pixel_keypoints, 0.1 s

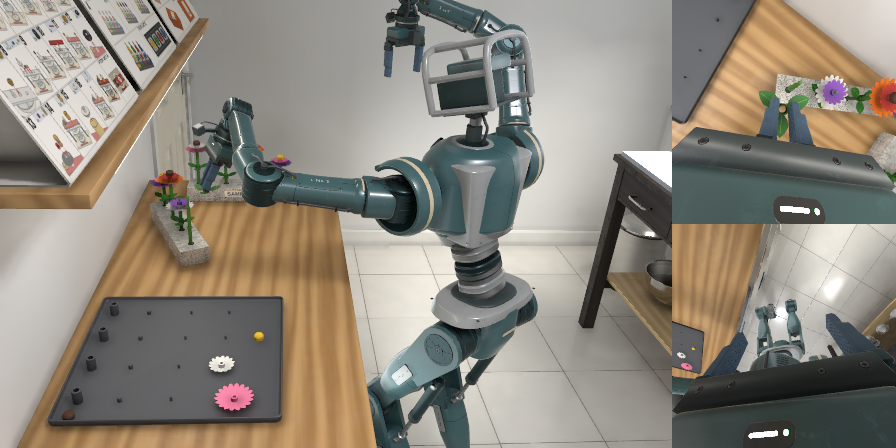R 191 -441 1827, -4 89 45, 75 -27 60, 110. L -342 -106 1676, -44 87 23, -40 -42 81, 15. Base. Camera 899, 4 -89 -45

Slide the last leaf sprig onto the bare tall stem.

R569205500 L384377500364436496366440503 B500500500
